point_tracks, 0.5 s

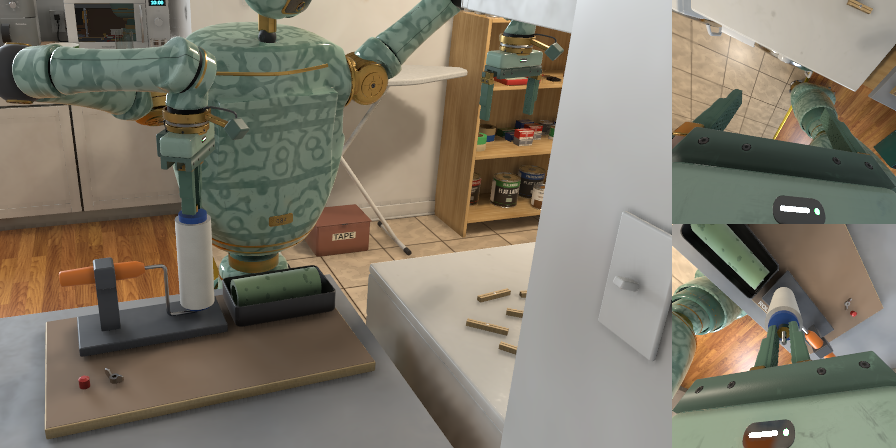R -226 -32 1048, -4 91 40, -15 39 -91, 16. L 352 -232 1375, -4 91 40, -86 18 -48, 110. Base. Camera 635, 4 -91 -40
0: (186.9, 128.2, 0.999)
1: (194.7, 198.5, 1.064)
2: (186.9, 206.9, 1.032)
10: (514.6, 50.5, 1.327)
11: (482.2, 113.1, 1.344)
12: (529.1, 107.0, 1.406)
base: (0.000, 0.000, 0.000)

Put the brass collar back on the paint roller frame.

0: (187.3, 131.2, 1.001)
1: (197.3, 198.8, 1.076)
2: (184.8, 212.4, 1.024)
10: (514.6, 50.6, 1.327)
11: (482.2, 113.2, 1.344)
12: (529.0, 107.1, 1.406)
